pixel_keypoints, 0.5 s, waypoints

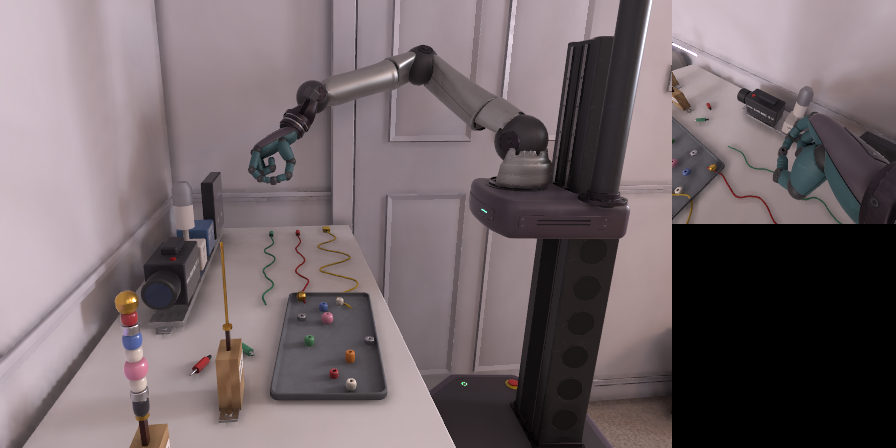R -136 -84 988, 11 98 -13, -96 7 -27, 3, tips 18 34 106, 19 58 108, 6 45 63, -10 42 56, -22 41 51. Base. Camera 401, 0 -96 -28

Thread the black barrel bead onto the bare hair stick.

R427326599434397598426398601t501506497i501493497m500500500r500500500l501500500
